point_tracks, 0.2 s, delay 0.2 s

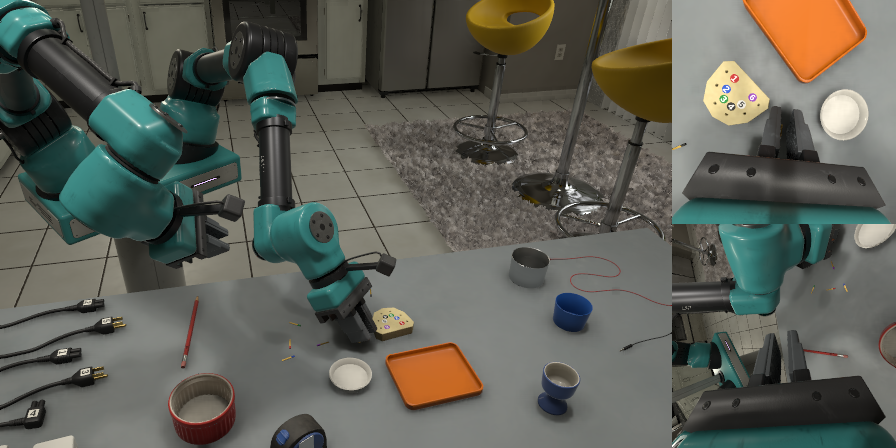R -174 25 779, 43 31 85, 17 89 -42, 12. L 42 174 901, 48 86 20, -51 45 -73, 12. Camera 1451, 1 -85 -53
0: (151.9, 212.8, 0.677)
1: (211.5, 230.4, 0.785)
2: (213.1, 251.1, 0.772)
10: (325.4, 267.7, 0.877)
11: (355.9, 335.0, 0.889)
12: (365.1, 323.5, 0.912)

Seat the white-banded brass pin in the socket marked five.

0: (152.0, 212.8, 0.677)
1: (211.6, 230.4, 0.785)
2: (213.2, 251.1, 0.772)
10: (325.2, 266.4, 0.875)
11: (355.7, 333.8, 0.887)
12: (365.0, 322.3, 0.911)
